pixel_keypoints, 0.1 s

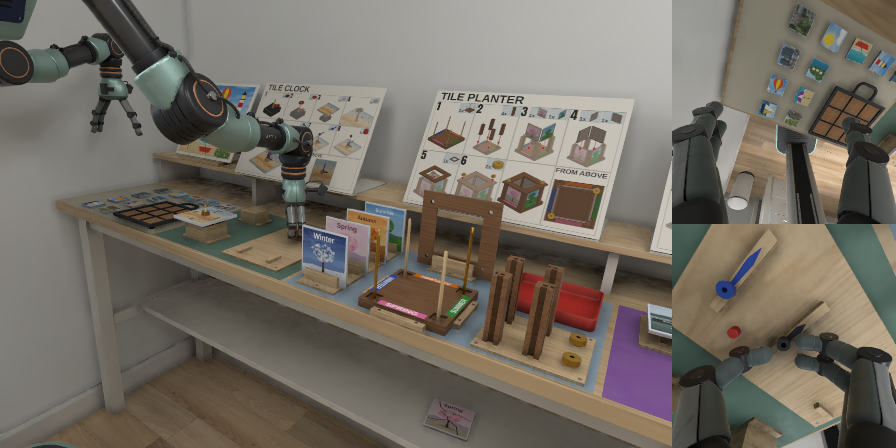R -107 29 1107, -4 95 31, 26 31 -91, 21, tips 0 -20 129, 12 19 131, -12 18 131. L -660 -286 1343, -4 95 30, 96 12 -24, 126, tips 0 75 145, 12 -74 147, -12 -74 147. Base. Camera 1207, 4 -95 -31

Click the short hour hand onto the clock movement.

R457446500455513495457518505t500506500i500494499m500494499 L277296500 B500500500
